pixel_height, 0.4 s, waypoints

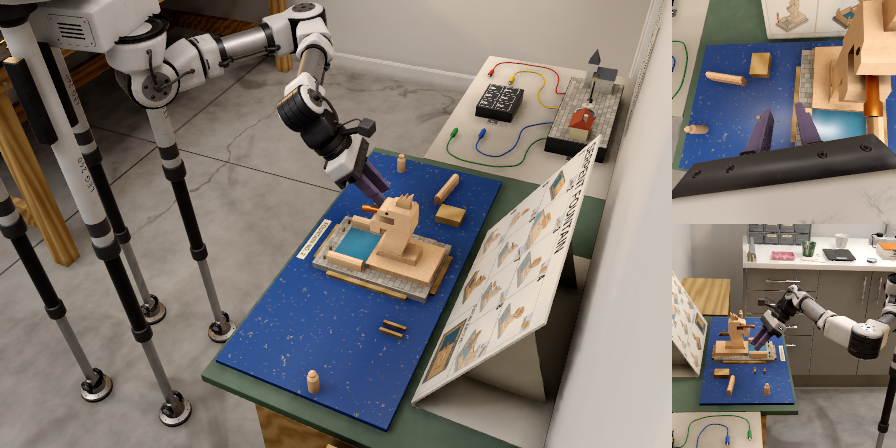R 52 714 908, 63 77 -12, -19 0 -98, 31. Base. Camera 807, -3 66 75, 100 5 0

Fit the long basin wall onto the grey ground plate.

R411177101500443498500 B500500500
